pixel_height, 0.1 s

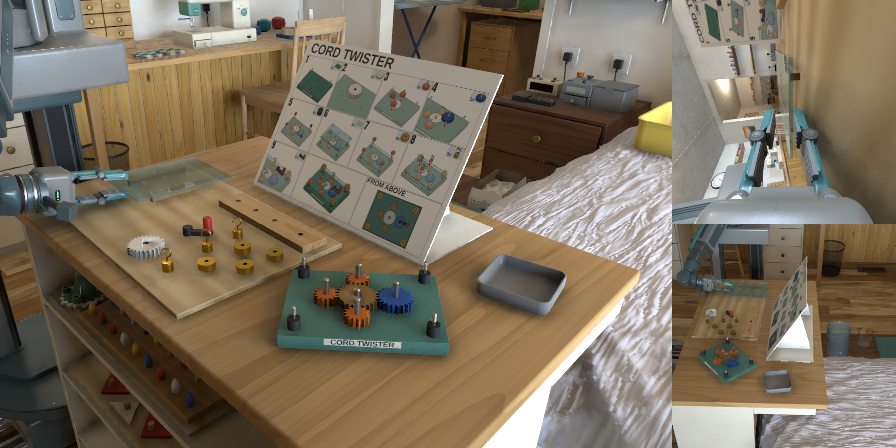R -383 391 932, 72 16 68, -12 99 -11, 22. Base. Camera 430, 1 44 90, 100 -2 0

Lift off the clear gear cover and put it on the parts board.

R117185034497500503499 B500500500
